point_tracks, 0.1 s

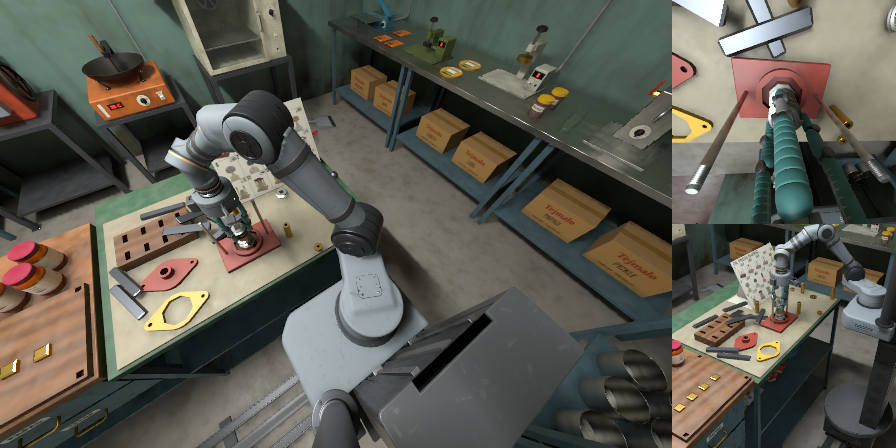R -321 20 742, 0 56 83, 17 -82 55, 50. Base. Camera 747, 0 -55 -83
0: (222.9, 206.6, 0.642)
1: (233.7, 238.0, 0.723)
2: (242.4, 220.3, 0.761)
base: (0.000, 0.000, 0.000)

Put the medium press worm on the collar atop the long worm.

0: (223.3, 208.0, 0.645)
1: (234.6, 238.1, 0.727)
2: (242.3, 222.5, 0.761)
